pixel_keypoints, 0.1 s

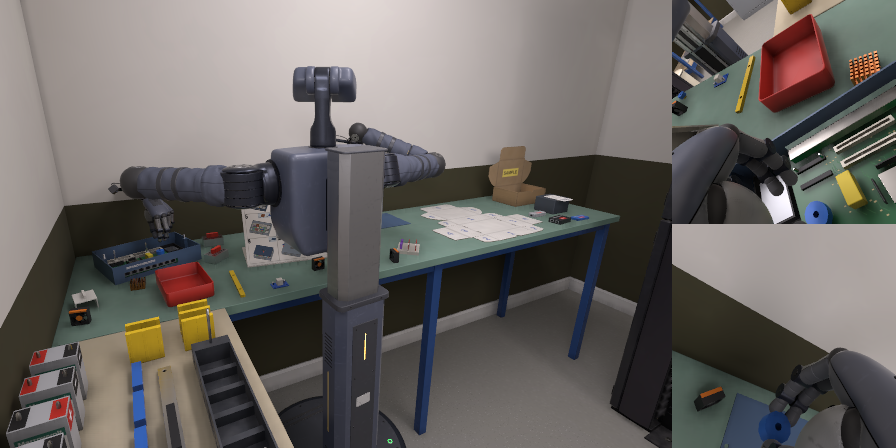R 42 -199 1644, -1 95 31, -26 -30 92, 18, tips 15 30 124, 23 64 125, 6 62 125, -10 43 56, -22 42 51. L -618 42 1345, -1 95 30, -79 -20 59, 30, tips 16 -24 125, 24 -70 125, 6 -69 126, -10 -40 66, -21 -39 59. Base. Camera 547, 1 -95 -31

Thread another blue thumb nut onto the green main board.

R507380499507423503506422495t501513496i499494498m500494498r500500500l500500500 L318467500318514502328520497t501500499i500499500m500500500r500499499l500500500
